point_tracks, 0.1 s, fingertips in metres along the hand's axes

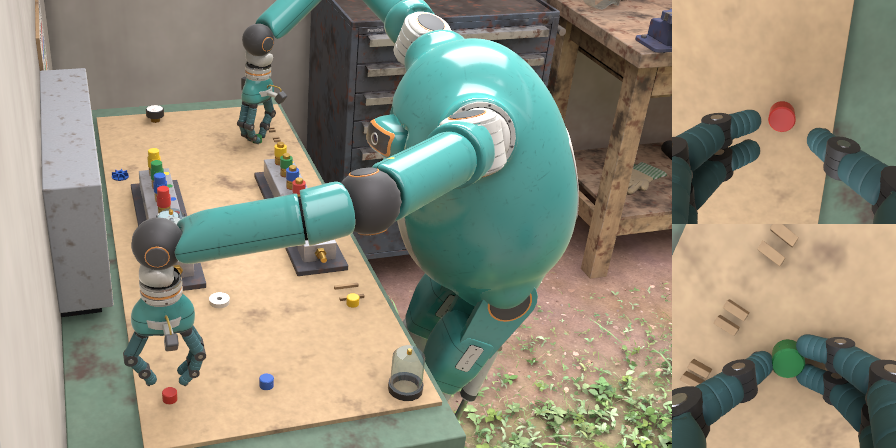R -186 -215 2156, -5 85 52, -58 40 -71, 14, tips 0 -15 145, 12 16 146, -12 16 147. L -255 226 1364, -5 85 52, -96 10 -25, 31, tips 0 25 145, 12 -23 146, -12 -24 146. Base. Camera 973, 5 -85 -52
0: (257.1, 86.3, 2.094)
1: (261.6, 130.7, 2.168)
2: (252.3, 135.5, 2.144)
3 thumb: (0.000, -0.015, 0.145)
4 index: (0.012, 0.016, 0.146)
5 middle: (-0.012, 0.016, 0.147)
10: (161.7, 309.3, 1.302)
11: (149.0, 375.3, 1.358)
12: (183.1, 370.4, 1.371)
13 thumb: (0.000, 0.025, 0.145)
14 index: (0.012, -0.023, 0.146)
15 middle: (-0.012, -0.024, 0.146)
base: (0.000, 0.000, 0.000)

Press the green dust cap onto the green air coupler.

0: (257.0, 86.2, 2.093)
1: (259.7, 131.6, 2.163)
2: (254.3, 134.4, 2.149)
3 thumb: (0.000, -0.010, 0.143)
4 index: (0.012, 0.012, 0.145)
5 middle: (-0.012, 0.009, 0.145)
10: (161.7, 309.3, 1.302)
11: (148.8, 375.3, 1.358)
12: (183.2, 370.3, 1.371)
15 middle: (-0.012, -0.024, 0.147)
